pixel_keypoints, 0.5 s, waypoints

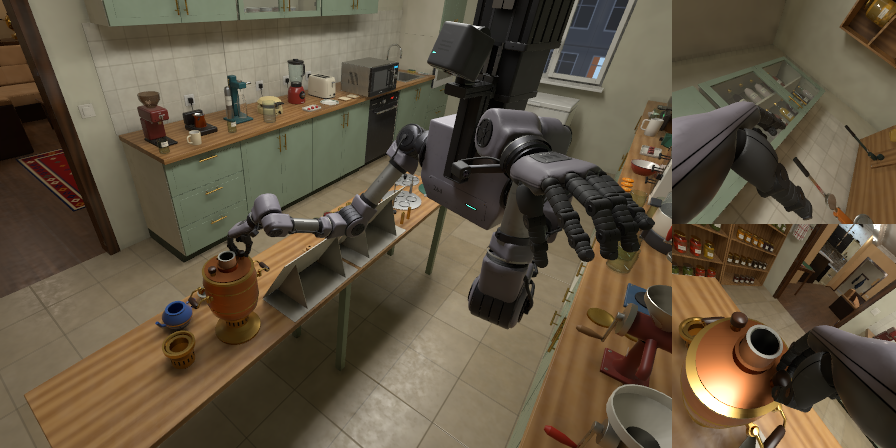R -325 100 1249, -4 83 55, -96 -18 22, 19, tips 14 32 124, 22 67 125, 5 66 125, -11 40 65, -27 38 58. L 263 34 416, 14 97 -20, 9 19 98, 96, tips 15 12 123, 26 -105 124, 5 -106 125, -16 -106 122, -40 -102 103. Base. Camera 1117, 4 -83 -55

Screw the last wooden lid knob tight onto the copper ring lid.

R401498499406544495405539503t501514495i499493498m500494497r500500494l500500497 L700398499 B500500500
